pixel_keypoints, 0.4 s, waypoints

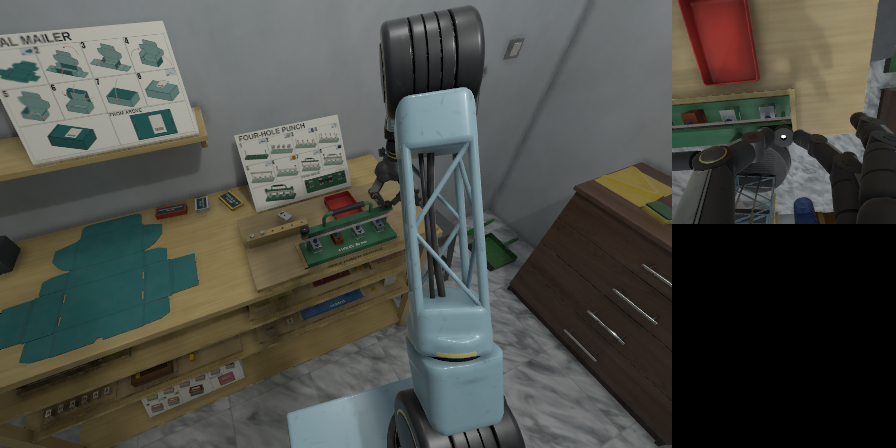R 180 -79 1034, 0 70 72, 96 -19 18, 23, tips 0 -24 175, 30 95 176, 0 22 178, -30 96 176. Camera 1635, 0 -70 -71

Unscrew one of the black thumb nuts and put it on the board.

R556421498549467494553460502t500509497i500500500m500485494r500499500
